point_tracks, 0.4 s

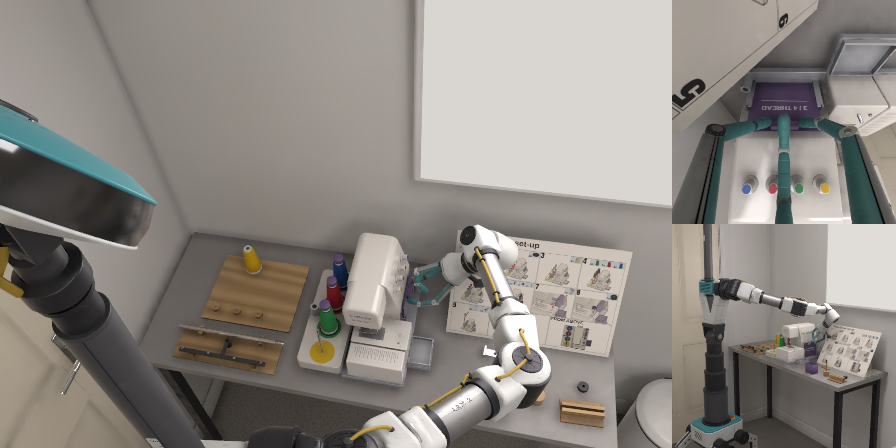R 198 171 1645, -62 37 69, -57 39 -72, 47, tips 0 -29 202, 25 17 203, 27 -15 166. Base. Camera 2281, -9 -63 -77
0: (442.2, 272.8, 1.562)
1: (414.9, 281.3, 1.669)
2: (402.9, 293.0, 1.621)
3: (0.000, -0.029, 0.202)
4: (0.025, 0.017, 0.203)
5: (0.027, -0.015, 0.166)
base: (0.000, 0.000, 0.000)

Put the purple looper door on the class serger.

0: (442.3, 272.8, 1.562)
1: (416.6, 279.7, 1.675)
2: (401.3, 294.6, 1.614)
3: (0.000, -0.041, 0.201)
4: (0.038, 0.026, 0.203)
5: (0.026, -0.015, 0.166)
